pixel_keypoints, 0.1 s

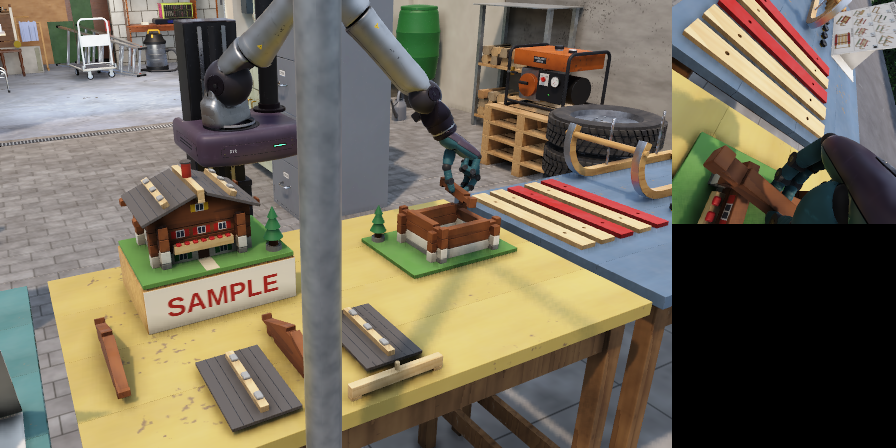R 297 -87 1478, -7 99 14, 96 3 26, 13, tips 15 30 124, 24 58 125, 7 58 125, -10 43 56, -22 42 51. Base. Camera 616, 0 -92 -38

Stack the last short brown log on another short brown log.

R636376484632452486638452486t502520493i498489496m499489495r500499500l500500500 B500500500
